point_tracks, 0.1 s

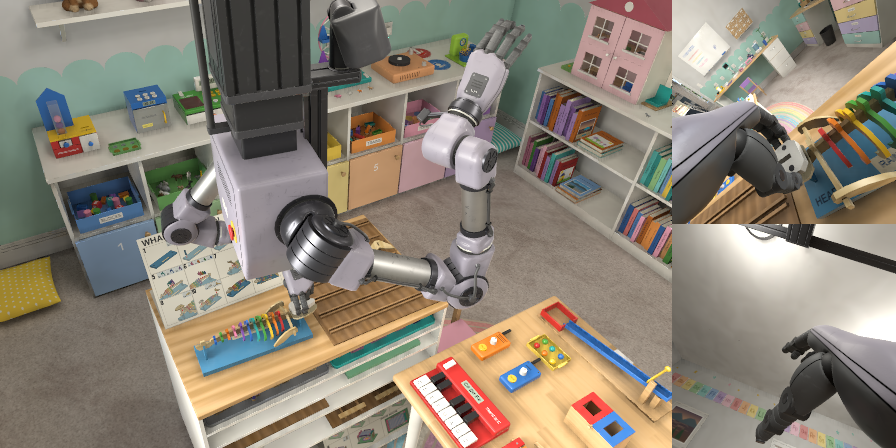R 317 -329 1072, 64 -51 58, 1 -75 -66, 96, tips 15 -12 123, 26 105 124, 5 106 125, -16 106 122, -40 102 103. L -120 251 1695, 7 80 60, -43 -52 74, 42, tips 16 -16 125, 23 -74 125, 5 -72 125, -12 -43 56, -28 -40 51. Base. Camera 1388, 2 -77 -64
0: (467.3, 75.9, 1.003)
1: (492.2, 81.4, 1.111)
2: (504.3, 24.6, 1.034)
3: (0.015, -0.012, 0.123)
4: (0.026, 0.105, 0.124)
5: (0.005, 0.106, 0.125)
6: (-0.016, 0.106, 0.122)
7: (-0.040, 0.102, 0.103)
10: (291.6, 275.8, 1.623)
11: (292.4, 298.4, 1.718)
12: (300.0, 311.0, 1.672)
13: (0.016, -0.016, 0.125)
14: (0.023, -0.074, 0.125)
15: (0.005, -0.072, 0.125)
16: (-0.012, -0.043, 0.056)
17: (-0.028, -0.040, 0.051)
base: (0.000, 0.000, 0.000)

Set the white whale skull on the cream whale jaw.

0: (467.4, 75.9, 1.003)
1: (492.2, 81.4, 1.111)
2: (504.3, 24.7, 1.034)
10: (293.6, 278.9, 1.616)
11: (293.7, 299.9, 1.712)
12: (299.5, 310.6, 1.680)
13: (0.017, -0.032, 0.122)
14: (0.023, -0.068, 0.124)
15: (0.005, -0.064, 0.122)
16: (-0.012, -0.042, 0.056)
17: (-0.028, -0.041, 0.051)
